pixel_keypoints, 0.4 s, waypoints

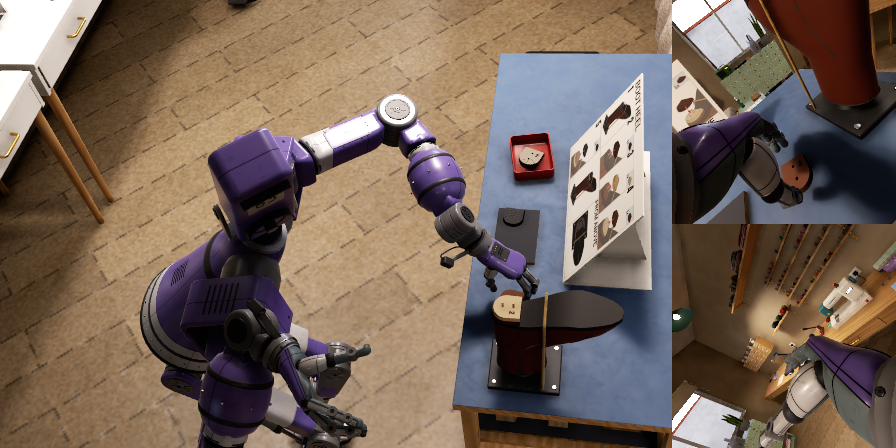R 35 243 1306, 96 -5 -27, -10 85 -52, 96, tips 15 -12 123, 21 106 124, 4 106 125, -13 107 122. L 392 150 1968, 25 64 72, -89 -15 44, 63, tips 15 -8 125, 24 -86 125, 6 -86 125, -10 -40 66. Base. Camera 1711, -17 -62 -77

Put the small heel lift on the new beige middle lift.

R447741500526688500519797500 L671560508656600508689613512t500497500i500502500m500502500r500500500 B500500500
